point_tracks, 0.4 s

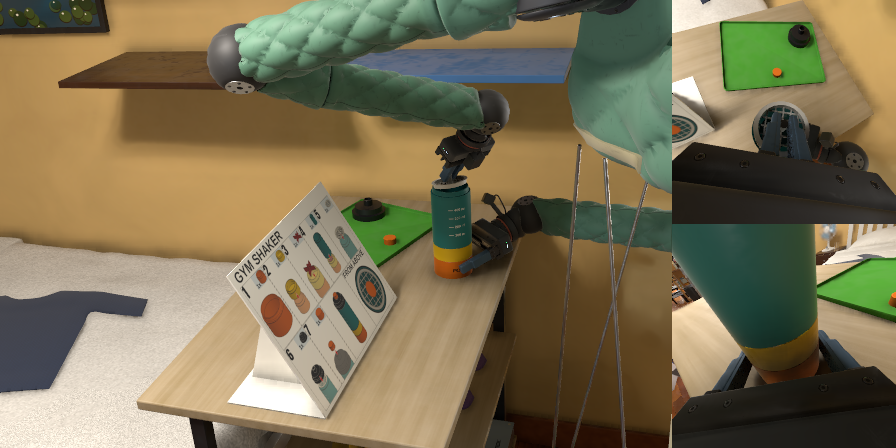R 267 79 1858, -86 49 -18, -37 -34 86, 85. L 243 -107 1776, -24 53 81, 85 -29 44, 11. Base. Camera 889, -9 -91 -41
0: (497.1, 232.2, 1.879)
1: (465.4, 267.2, 1.812)
2: (442.1, 249.6, 1.903)
10: (468.8, 139.0, 1.679)
11: (453.5, 171.3, 1.783)
12: (442.3, 175.1, 1.769)
base: (0.000, 0.000, 0.000)

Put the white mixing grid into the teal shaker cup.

0: (497.3, 232.8, 1.879)
1: (464.3, 267.1, 1.817)
2: (443.3, 250.9, 1.899)
10: (474.3, 150.8, 1.675)
11: (452.4, 176.1, 1.783)
12: (445.1, 178.5, 1.774)
